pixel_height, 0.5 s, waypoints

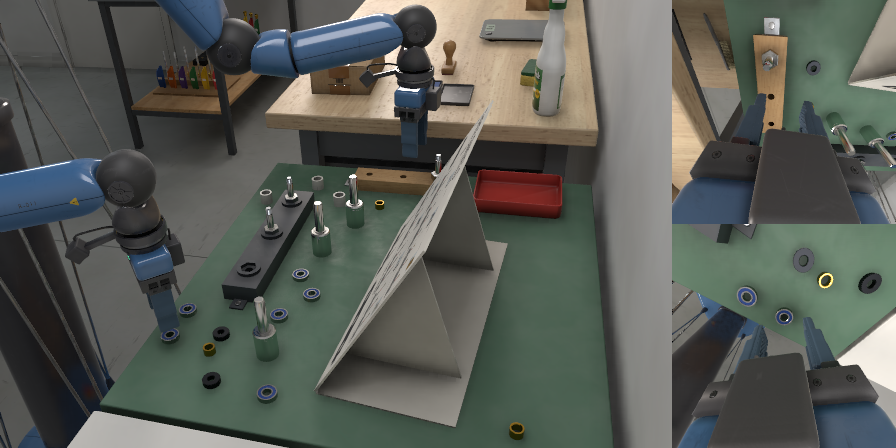R -298 614 749, 0 100 1, 45 1 -89, 50. L 113 558 1138, 0 100 0, -39 0 -92, 46. Base. Camera 669, -4 54 84, 100 7 0

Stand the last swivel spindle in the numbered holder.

R162309056 L438144102500503500500 B500500500
